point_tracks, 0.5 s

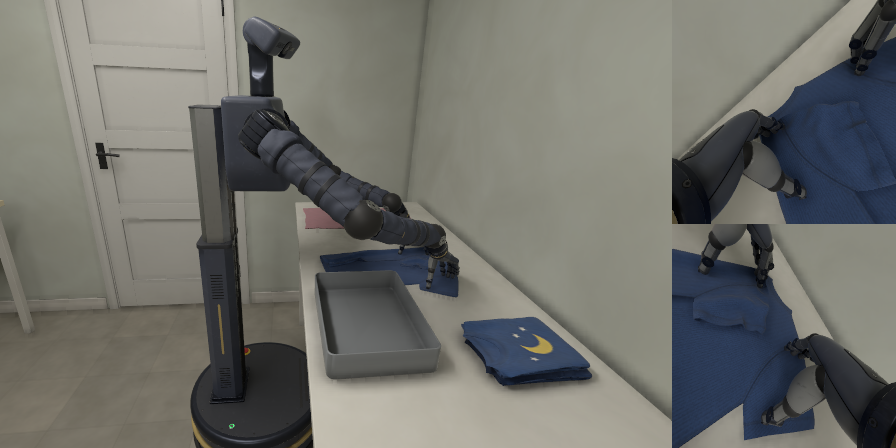R 342 187 1195, -3 93 36, 68 -25 69, 96, tips 15 -10 123, 21 106 124, 4 107 125, -13 107 122, -28 104 103. L 308 108 1390, -4 94 35, -99 0 -11, 94, tips 15 8 124, 21 -100 126, 4 -102 125, -13 -103 121, -28 -102 104. Base. Camera 592, 4 -94 -35
0: (440.9, 246.1, 1.152)
1: (427.6, 284.6, 1.155)
2: (444.2, 272.4, 1.235)
3: (0.015, -0.010, 0.123)
4: (0.021, 0.106, 0.124)
5: (0.004, 0.107, 0.125)
6: (-0.013, 0.107, 0.122)
7: (-0.028, 0.104, 0.103)
10: (416.7, 221.8, 1.349)
11: (399.0, 250.5, 1.384)
12: (427.1, 250.3, 1.397)
13: (0.015, 0.008, 0.124)
14: (0.021, -0.100, 0.126)
15: (0.004, -0.102, 0.125)
16: (-0.013, -0.103, 0.121)
17: (-0.028, -0.102, 0.104)
base: (0.000, 0.000, 0.000)

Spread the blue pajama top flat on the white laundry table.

0: (440.9, 247.7, 1.154)
1: (427.2, 286.0, 1.156)
2: (443.6, 274.3, 1.237)
3: (0.016, -0.008, 0.123)
4: (0.021, 0.106, 0.125)
5: (0.004, 0.105, 0.125)
6: (-0.013, 0.106, 0.122)
7: (-0.028, 0.105, 0.102)
10: (415.7, 221.0, 1.361)
11: (398.0, 249.5, 1.396)
12: (426.0, 249.3, 1.409)
14: (0.021, -0.104, 0.124)
